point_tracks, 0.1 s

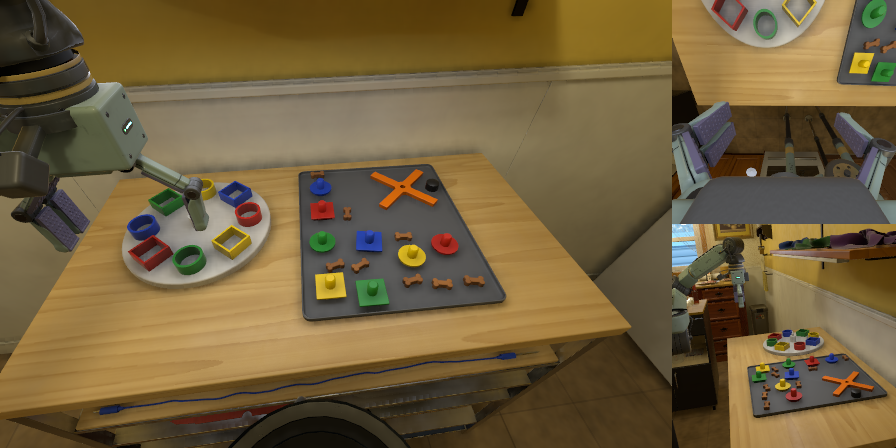R -213 6 332, 0 70 71, 99 -9 9, 120. Base. Head -7 45. Camera 1347, 0 -70 -71
0: (74.0, 127.3, 0.247)
1: (73.3, 234.3, 0.326)
2: (206.6, 222.7, 0.338)
base: (0.000, 0.000, 0.000)
head: (-0.127, 0.792)

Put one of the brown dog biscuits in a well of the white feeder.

0: (78.3, 126.4, 0.247)
1: (76.5, 233.7, 0.326)
2: (209.7, 222.0, 0.338)
